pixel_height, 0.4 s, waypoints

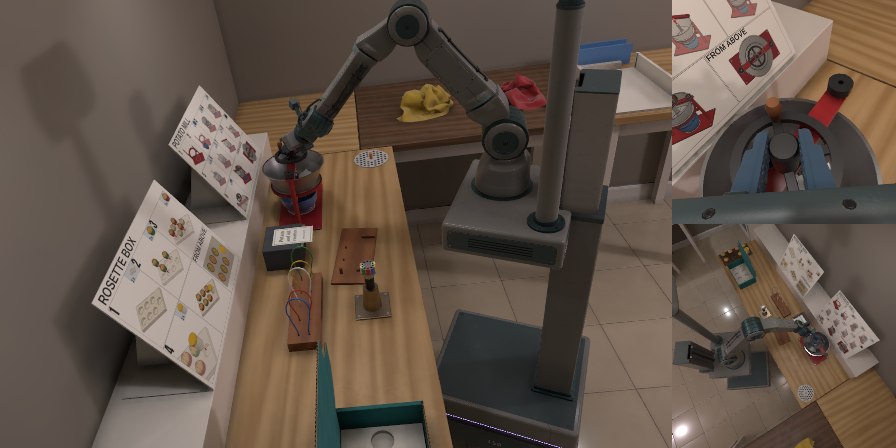R -244 765 1510, -51 61 61, 77 -1 64, 24. Base. Camera 995, -7 58 81, 99 13 0

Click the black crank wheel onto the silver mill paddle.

R289146231500500500513 B500500499
